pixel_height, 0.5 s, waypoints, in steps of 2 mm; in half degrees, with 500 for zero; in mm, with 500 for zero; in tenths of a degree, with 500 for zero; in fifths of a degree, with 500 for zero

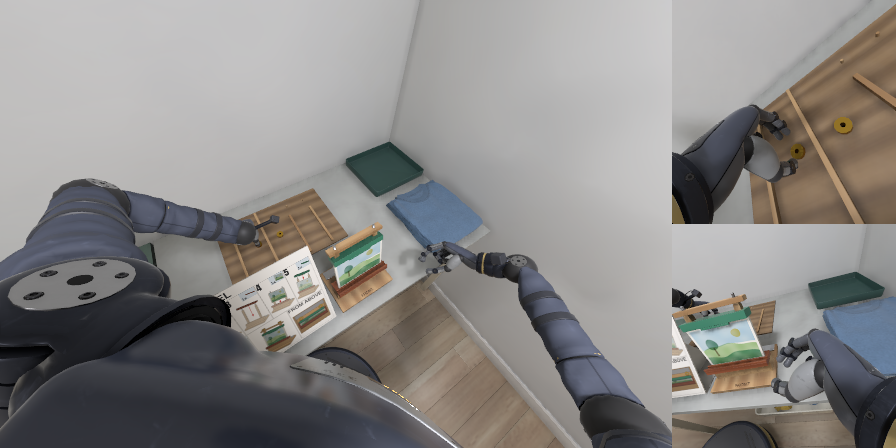R 283 642 297, -74 65 -18, -23 0 97, 25, tips 16 27 124, 23 68 126, 7 67 125, -10 40 66, -22 39 60. L -314 748 454, 0 100 1, 52 1 -86, 39, tips 15 -20 124, 24 -74 126, 6 -74 126, -10 -40 66, -22 -39 60. Base. Head 22 55. Camera 1586, 0 82 57, 100 0 0

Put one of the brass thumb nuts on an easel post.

R426263472500500500499t500500500i500500500m500500500r500500500l500500500 L256241407499500500501t500500500i500500500m500500500r500500500l500500500 B500500500 E499500
